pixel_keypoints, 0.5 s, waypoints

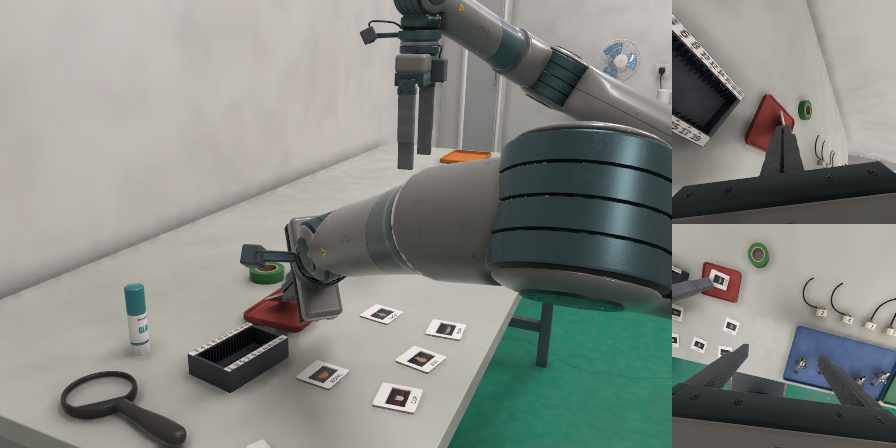R 136 -119 1033, 0 96 29, 35 -28 90, 128. L -67 101 904, -26 31 92, -18 -95 27, 2. Camera 1207, 0 -96 -29

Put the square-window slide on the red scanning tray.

R580288500567407501587384500 L472571501450563509459636493
